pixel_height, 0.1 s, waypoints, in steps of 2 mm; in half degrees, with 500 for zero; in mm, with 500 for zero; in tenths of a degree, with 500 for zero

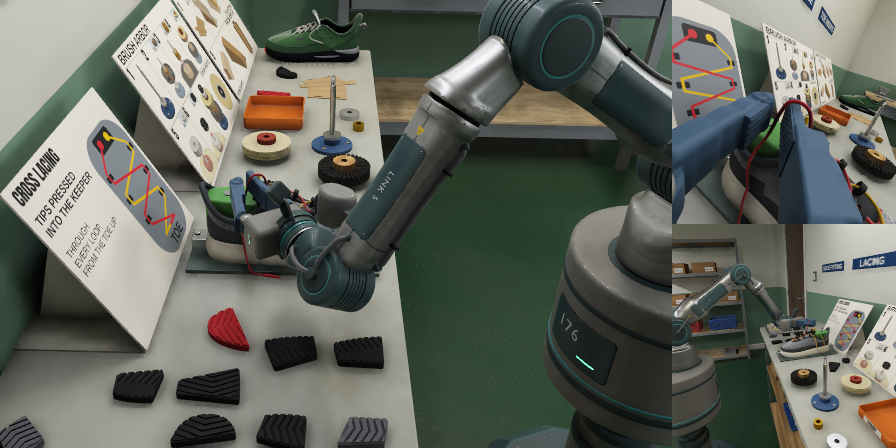R -120 498 880, -53 -7 85, 85 1 53, 11. Base. Camera 1502, 1 54 84, 100 -2 0

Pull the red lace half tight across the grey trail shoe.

R248183502498500500500 B500500500
